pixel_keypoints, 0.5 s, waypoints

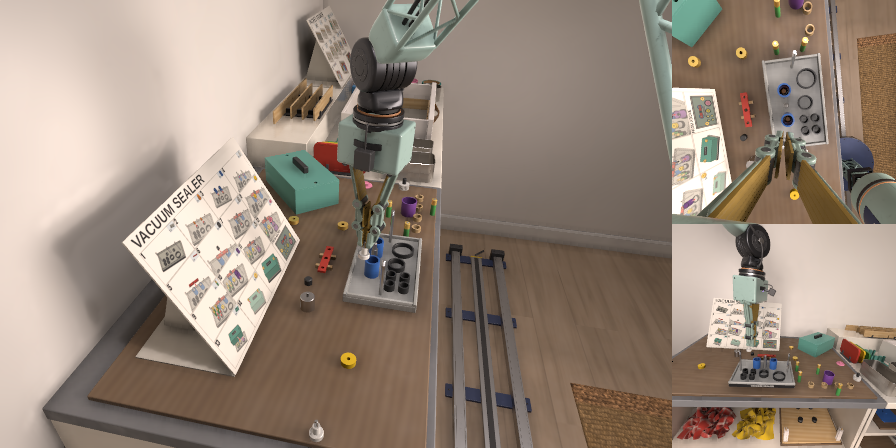R 65 22 924, -4 85 53, 89 27 -36, 4. Base. Camera 674, 2 -84 -55

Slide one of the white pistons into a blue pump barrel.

R543439539535511537543515540 B500500500
